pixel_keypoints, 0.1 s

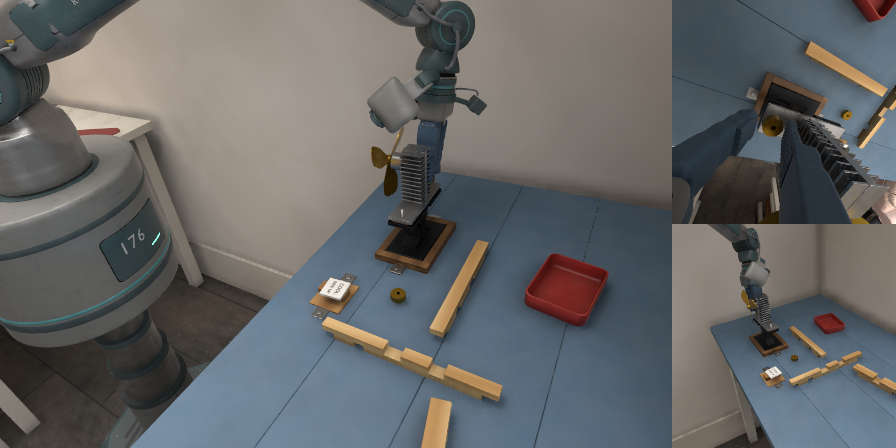R 163 -91 806, -4 91 42, -44 36 -82, 34. Base. Camera 1340, -12 -81 -58

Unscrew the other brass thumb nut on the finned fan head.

R599325488594419492574425509 B500500500
